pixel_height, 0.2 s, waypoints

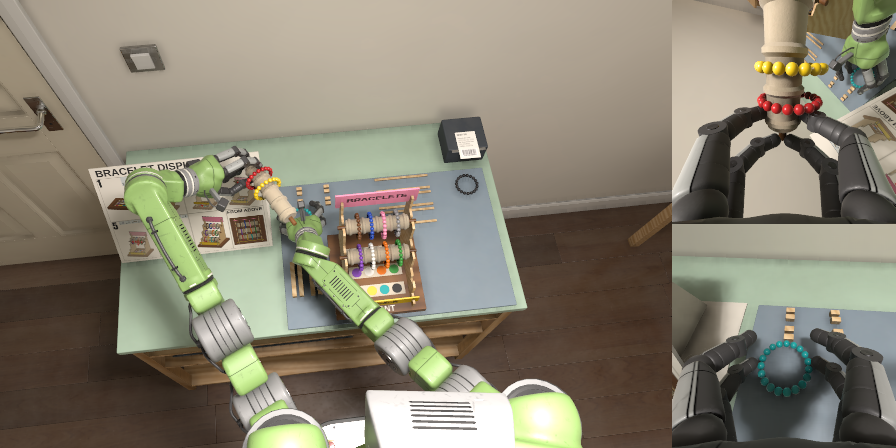R -90 1418 684, -16 63 76, 98 -1 21, 59, tips 19 -38 146, 18 37 147, -18 41 147, -18 -41 147. L -188 1094 639, 69 51 52, -41 86 -30, 29, tips 18 21 147, 18 -24 146, -18 -11 144, -18 8 144. Base. Camera 1474, 1 91 42, 100 -1 0

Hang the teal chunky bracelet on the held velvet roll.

R298214081508489492501t500500500i500500500m500493500r500508500 L248167381501500500485t501476489i501531487m501515494r501488494 B500501500
